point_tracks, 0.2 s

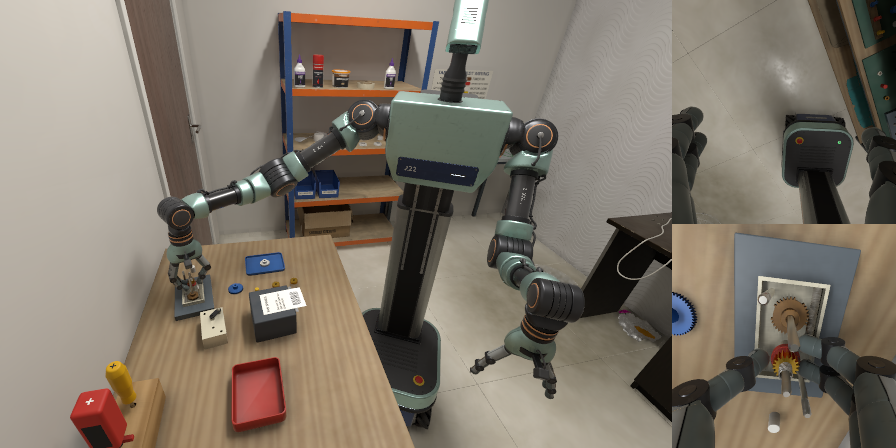R -427 172 966, -5 85 52, -85 24 -47, 23, tips 0 -21 145, 12 19 147, -12 18 146. L 385 338 715, -5 85 52, -96 -18 21, 126, tips 0 75 145, 12 -74 147, -12 -74 147. Base. Camera 724, 5 -85 -52
0: (183.1, 247.9, 0.904)
1: (198.4, 278.5, 0.976)
2: (183.2, 283.2, 0.956)
3: (0.000, -0.021, 0.145)
4: (0.012, 0.019, 0.147)
5: (-0.012, 0.018, 0.146)
10: (530.4, 340.6, 0.652)
11: (475.7, 367.8, 0.730)
12: (547.4, 386.8, 0.699)
13: (0.000, 0.075, 0.145)
14: (0.012, -0.074, 0.147)
15: (-0.012, -0.074, 0.147)
base: (0.000, 0.000, 0.000)

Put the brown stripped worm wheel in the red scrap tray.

0: (183.0, 247.8, 0.904)
1: (198.8, 278.3, 0.977)
2: (182.6, 283.3, 0.955)
3: (0.000, -0.022, 0.145)
4: (0.012, 0.021, 0.147)
5: (-0.012, 0.021, 0.146)
10: (530.4, 340.5, 0.652)
11: (475.7, 367.6, 0.730)
12: (547.3, 386.6, 0.699)
